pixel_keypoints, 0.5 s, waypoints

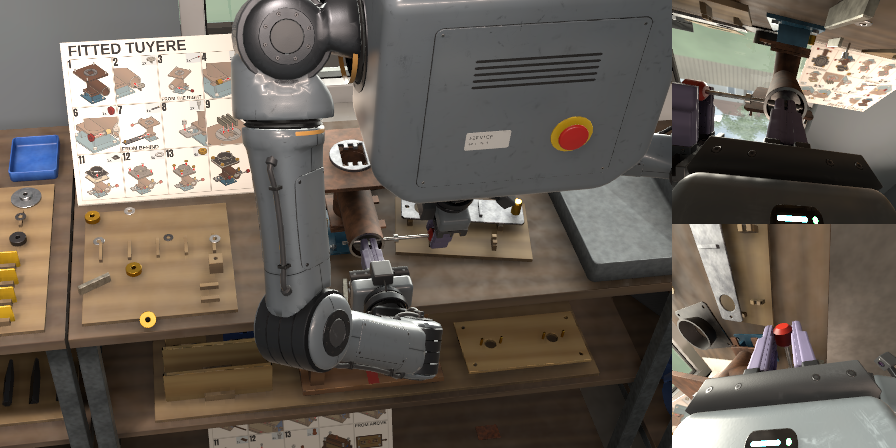R 172 16 1661, -8 49 87, 14 87 -47, 24. L 55 42 1632, -16 -64 75, -99 8 -14, 3. Base. Camera 2075, 4 -72 -69

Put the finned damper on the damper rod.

R607460498592505495595522502 L546610501527536501538535500 B500500500
